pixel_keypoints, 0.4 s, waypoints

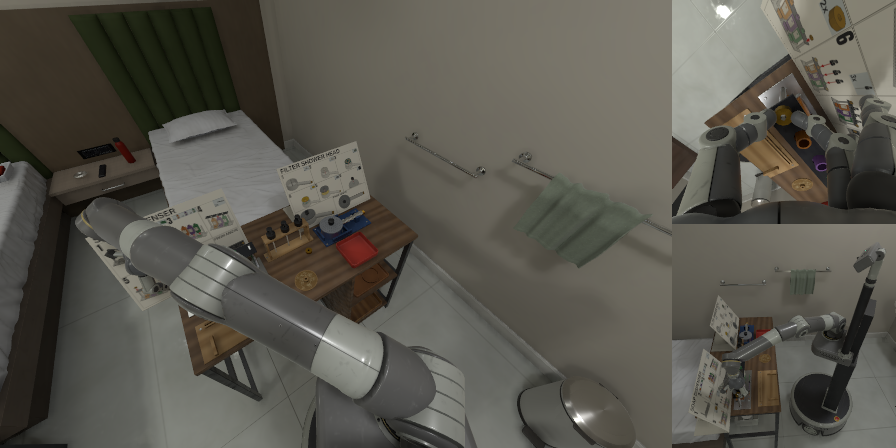R -534 176 753, -1 67 74, 5 -74 67, 19, tips 0 -22 175, 30 104 172, 0 20 178, -30 104 172. Base. Camera 823, 0 -68 -74

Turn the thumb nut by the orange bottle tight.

R314550506333585514338577496t500513495i500494502m500477490r500495503 B500500500
